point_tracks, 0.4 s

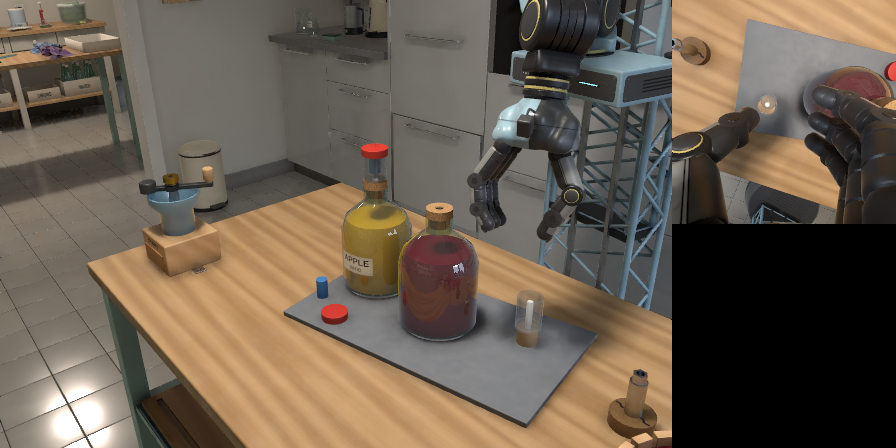R 270 -6 900, -13 97 21, -85 -22 49, 54, tips 0 -40 176, 30 37 178, 0 37 178, -30 37 178. Camera 600, -5 -91 -42
0: (534.7, 137.6, 0.875)
1: (543.9, 224.5, 0.883)
2: (494.4, 213.8, 0.918)
3: (0.000, -0.040, 0.176)
4: (0.030, 0.037, 0.178)
5: (0.000, 0.037, 0.178)
6: (-0.030, 0.037, 0.178)

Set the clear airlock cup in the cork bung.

0: (546.6, 186.3, 0.905)
1: (557.0, 270.7, 0.904)
2: (506.9, 259.8, 0.937)
3: (0.000, -0.039, 0.175)
